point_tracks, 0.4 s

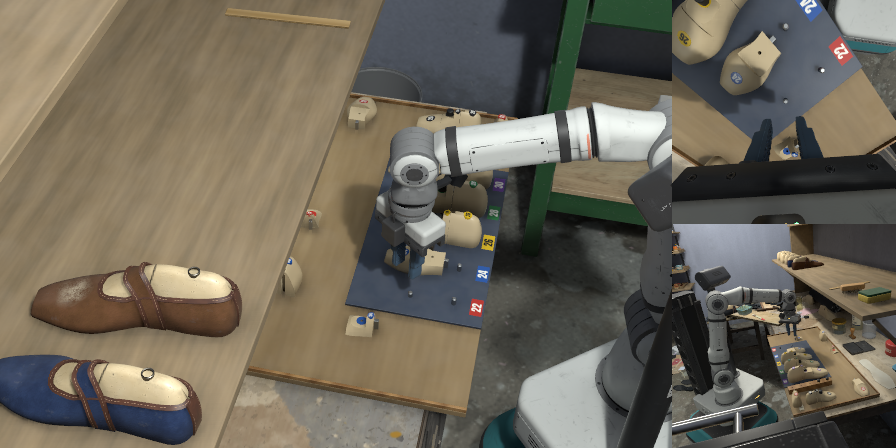R 113 63 1644, 0 72 70, 63 54 -55, 28. Base. Camera 1293, 0 -72 -70
0: (409.8, 208.2, 1.560)
1: (395.9, 254.3, 1.657)
2: (416.0, 271.3, 1.631)
base: (0.000, 0.000, 0.000)

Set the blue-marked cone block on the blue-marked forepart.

0: (383.3, 240.6, 1.543)
1: (365.9, 290.6, 1.632)
2: (395.1, 297.8, 1.621)
